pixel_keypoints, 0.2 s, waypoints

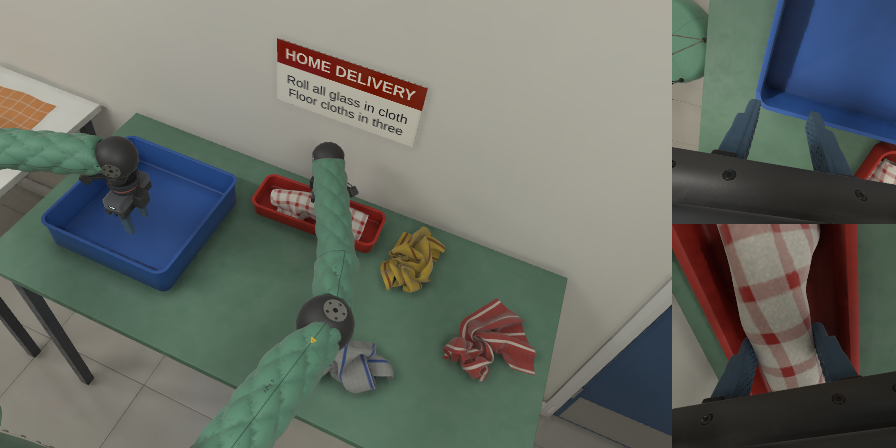R -32 -52 1609, -6 57 82, -37 75 -55, 52. L -474 -9 1306, -8 62 78, 34 -72 61, 46. Camera 2140, 8 -62 -78

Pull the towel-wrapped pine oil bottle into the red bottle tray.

R489437504491466502483489504 L290442500
